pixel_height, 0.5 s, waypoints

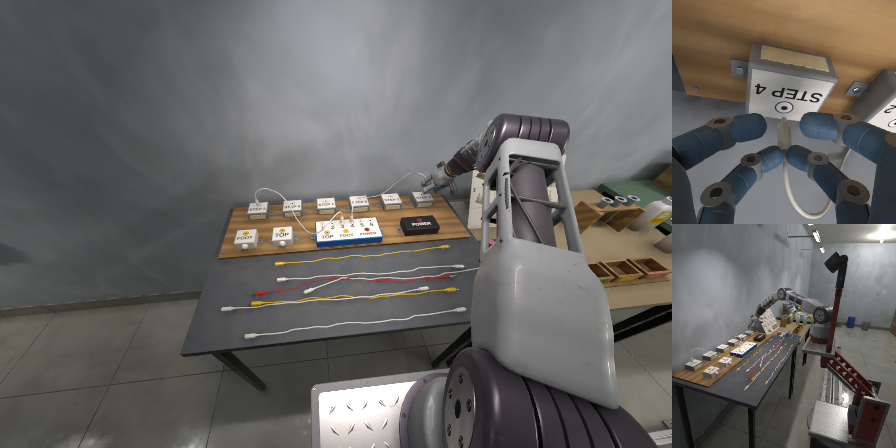R 411 586 820, -18 87 47, -94 0 -35, 22, tips 18 -19 131, 18 19 130, -18 9 145, -18 -8 145. Base. Head -6 45. Camera 692, 0 70 71, 100 0 0

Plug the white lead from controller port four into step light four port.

R426190090499500499501t500500500i500501500m500484492r500519490 B500500500 E500500
